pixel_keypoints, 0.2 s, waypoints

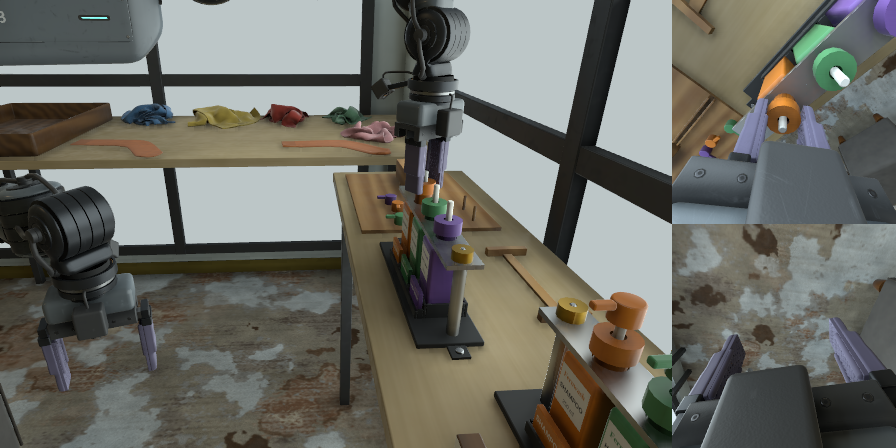R -300 189 596, -1 92 40, -93 14 -34, 94. L 136 -65 692, 0 92 40, -79 24 -57, 35. Base. Camera 1163, 1 -92 -40

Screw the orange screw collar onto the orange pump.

R254594500 L594320501577443501596433500 B500500500
